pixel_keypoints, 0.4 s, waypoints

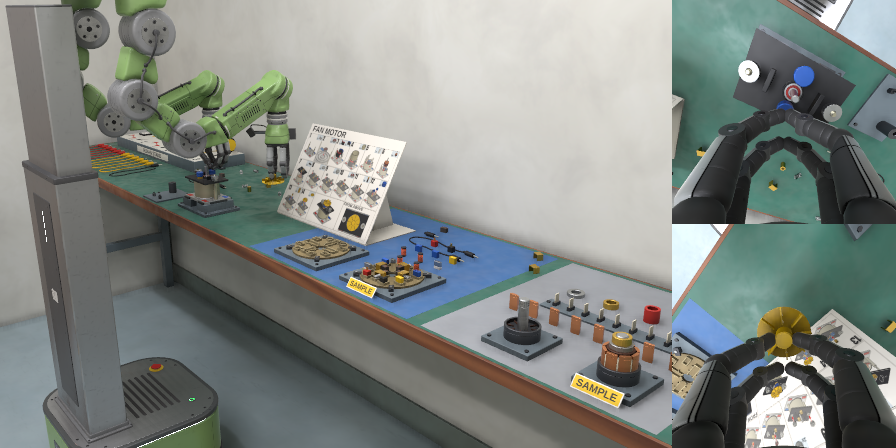R -167 -147 2074, 1 95 31, 7 -31 95, 16, tips 19 -15 146, 18 16 146, -18 8 144, -18 -8 144. L -387 -191 2276, 2 95 30, -90 -11 43, 0, tips 19 6 145, 18 -4 145, -18 -5 146, -18 6 146. Base. Camera 641, -2 -95 -30

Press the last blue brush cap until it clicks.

R442363501443425504443423498t500505498i500493498m500500500r500500500 L378348501378403501383404501t500493497i500511495m500512494r500488494 B500500500
